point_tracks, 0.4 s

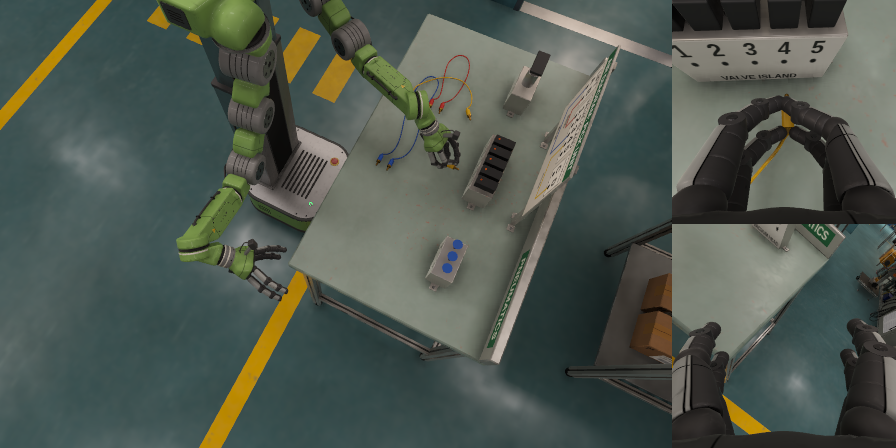R -160 140 1253, 83 32 45, 10 71 -69, 126, tips 18 -74 147, 18 74 147, -18 74 147, -18 -74 147. L 375 -206 1433, 56 56 61, -52 81 -27, 0, tips 18 2 146, 18 -6 148, -18 -4 146, -18 14 146. Base. Camera 1361, -1 -32 -95
0: (240.1, 260.0, 1.199)
1: (278.7, 252.3, 1.303)
2: (279.5, 292.6, 1.202)
3: (0.018, -0.074, 0.147)
4: (0.018, 0.074, 0.147)
5: (-0.018, 0.074, 0.147)
6: (-0.018, -0.074, 0.147)
10: (433.9, 135.1, 1.360)
11: (448.0, 162.5, 1.430)
12: (450.7, 157.8, 1.436)
13: (0.018, 0.002, 0.146)
14: (0.018, -0.006, 0.148)
15: (-0.018, -0.004, 0.146)
16: (-0.018, 0.014, 0.146)
base: (0.000, 0.000, 0.000)

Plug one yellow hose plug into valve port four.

10: (439.4, 137.6, 1.358)
11: (453.2, 165.0, 1.428)
12: (455.9, 160.3, 1.434)
13: (0.018, -0.035, 0.117)
14: (0.018, 0.046, 0.100)
15: (-0.018, 0.042, 0.103)
16: (-0.018, -0.035, 0.107)
